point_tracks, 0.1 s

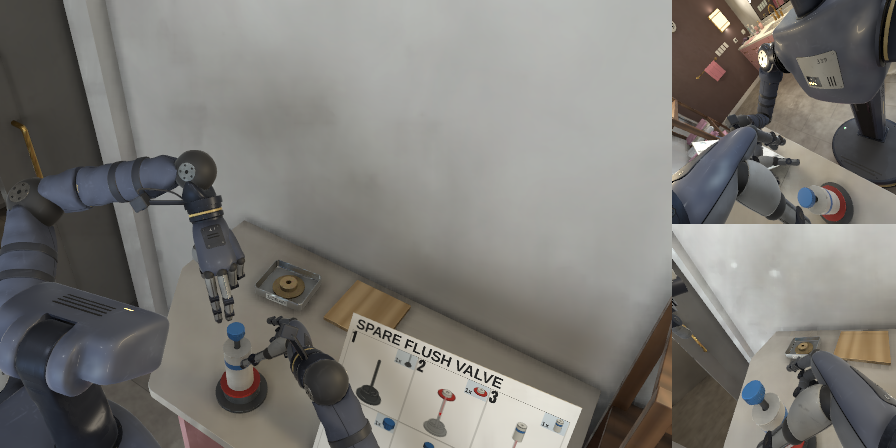R -148 227 1123, -82 21 53, 34 -58 74, 69, tips 15 -11 123, 15 104 124, 6 43 74, -10 40 66, -21 39 59. L -219 125 1041, -5 78 63, -43 -58 69, 96, tips 15 10 124, 24 -103 125, 6 -104 126, -10 -40 66, -22 -39 59. Base. Camera 1078, 4 -78 -63
0: (308.2, 333.4, 1.059)
1: (248.6, 357.2, 1.089)
2: (268.6, 323.6, 1.156)
3: (0.015, -0.011, 0.123)
4: (0.015, 0.104, 0.124)
5: (0.006, 0.043, 0.074)
6: (-0.010, 0.040, 0.066)
7: (-0.021, 0.039, 0.059)
10: (206.9, 241.8, 0.965)
11: (204.1, 271.9, 1.081)
12: (222.8, 314.7, 1.001)
13: (0.015, 0.010, 0.124)
14: (0.024, -0.103, 0.125)
15: (0.006, -0.104, 0.126)
16: (-0.010, -0.040, 0.066)
17: (-0.022, -0.039, 0.059)
base: (0.000, 0.000, 0.000)

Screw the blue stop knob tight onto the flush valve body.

done
